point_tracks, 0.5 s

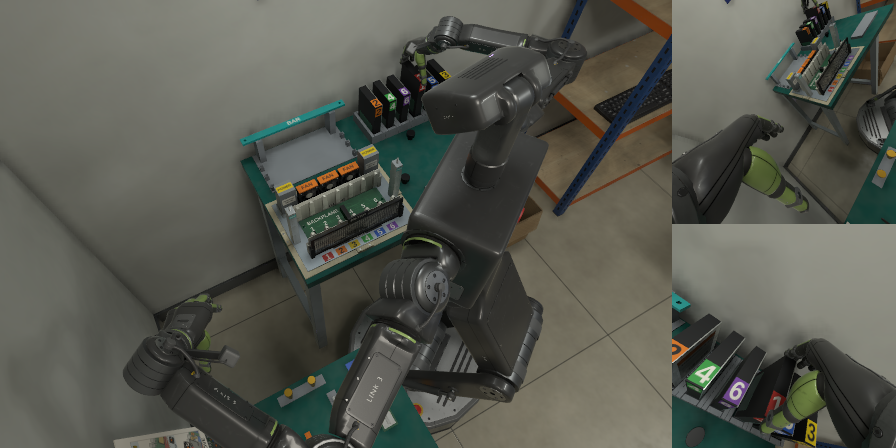R 240 -474 1449, 2 53 85, -47 -74 48, 96, tips 15 -10 124, 21 105 124, 4 102 126, -12 97 121, -27 96 106. L -238 215 890, 4 52 85, 0 85 -52, 96, tips 15 12 123, 21 -106 124, 4 -106 125, -13 -107 122, -28 -104 102. Base. Camera 1136, -2 -53 -85
0: (417.5, 36.2, 1.347)
1: (423.0, 81.1, 1.421)
2: (402.5, 59.2, 1.476)
3: (0.015, -0.010, 0.124)
4: (0.021, 0.105, 0.124)
5: (0.004, 0.102, 0.126)
6: (-0.012, 0.097, 0.121)
7: (-0.027, 0.096, 0.106)
10: (190.8, 313.3, 0.788)
11: (205.5, 366.8, 0.860)
12: (214.0, 307.0, 0.920)
13: (0.015, 0.012, 0.123)
14: (0.021, -0.106, 0.124)
15: (0.004, -0.106, 0.125)
16: (-0.013, -0.107, 0.122)
17: (-0.028, -0.104, 0.102)
base: (0.000, 0.000, 0.000)

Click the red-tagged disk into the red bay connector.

0: (420.3, 13.2, 1.283)
1: (424.9, 60.3, 1.359)
2: (405.6, 40.5, 1.409)
3: (0.017, 0.039, 0.125)
4: (0.020, 0.080, 0.129)
5: (0.004, 0.087, 0.126)
6: (-0.012, 0.097, 0.122)
7: (-0.027, 0.098, 0.106)
10: (190.8, 313.9, 0.788)
11: (205.4, 367.3, 0.860)
12: (213.9, 307.4, 0.920)
